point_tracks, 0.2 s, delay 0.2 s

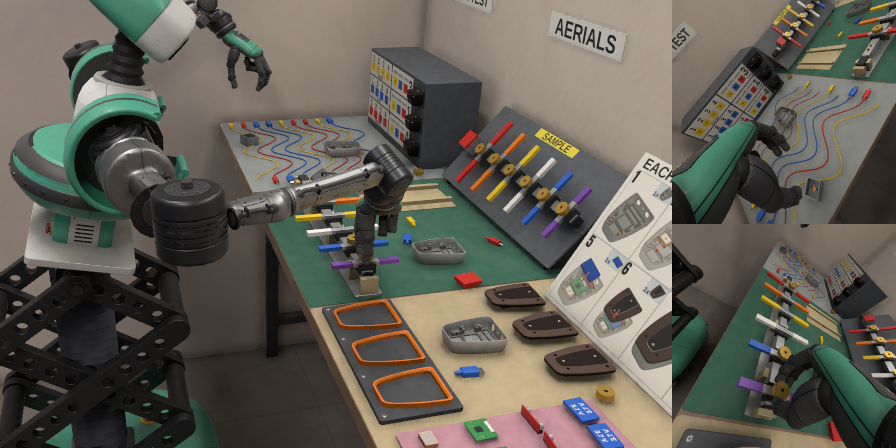R 53 51 1306, -4 91 42, -4 -42 91, 17, tips 15 32 123, 24 63 125, 6 65 125, -10 41 58, -22 41 52. L -230 -362 1929, -4 90 43, -99 -10 13, 50, tips 15 -14 125, 24 -79 125, 7 -80 125, -10 -40 66, -21 -39 59. Base. Camera 670, 4 -91 -42
0: (369.1, 188.6, 1.256)
1: (365.7, 257.0, 1.289)
2: (364.2, 247.3, 1.323)
3: (0.015, 0.032, 0.123)
4: (0.024, 0.063, 0.125)
5: (0.006, 0.065, 0.125)
6: (-0.010, 0.041, 0.058)
7: (-0.022, 0.041, 0.052)
10: (245.3, 36.6, 1.878)
11: (232.9, 82.4, 1.934)
12: (259.2, 84.4, 1.925)
13: (0.015, -0.014, 0.125)
14: (0.024, -0.079, 0.125)
15: (0.007, -0.080, 0.125)
16: (-0.010, -0.040, 0.066)
17: (-0.021, -0.039, 0.059)
base: (0.000, 0.000, 0.000)

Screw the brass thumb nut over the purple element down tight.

0: (368.6, 189.1, 1.256)
1: (359.8, 254.1, 1.300)
2: (368.6, 250.4, 1.314)
3: (0.016, 0.047, 0.118)
4: (0.023, 0.056, 0.122)
5: (0.006, 0.056, 0.122)
6: (-0.011, 0.042, 0.057)
7: (-0.022, 0.042, 0.051)
10: (245.6, 36.7, 1.878)
11: (233.1, 82.5, 1.934)
12: (259.4, 84.6, 1.925)
17: (-0.021, -0.039, 0.060)
